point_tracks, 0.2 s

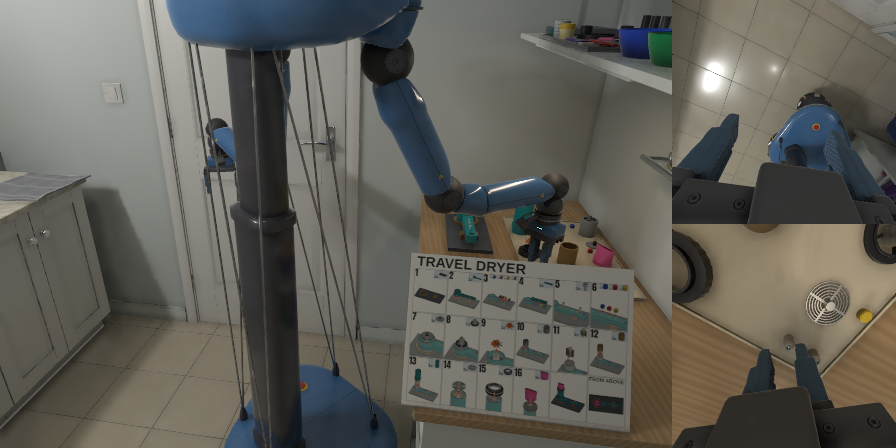R 577 103 1366, 0 90 43, 55 36 -75, 25. L -413 -129 1759, 0 91 42, 100 -4 8, 94. Base. Camera 1547, 0 -91 -42
0: (545.1, 220.9, 1.314)
1: (530.2, 255.7, 1.383)
2: (544.0, 262.3, 1.349)
10: (219.2, 156.5, 1.708)
11: (238.3, 187.5, 1.763)
12: (206.8, 188.5, 1.754)
base: (0.000, 0.000, 0.000)

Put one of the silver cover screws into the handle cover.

0: (546.2, 222.9, 1.313)
1: (531.7, 257.8, 1.380)
2: (545.5, 264.4, 1.346)
10: (219.2, 156.5, 1.709)
11: (238.2, 187.6, 1.764)
12: (206.8, 188.6, 1.755)
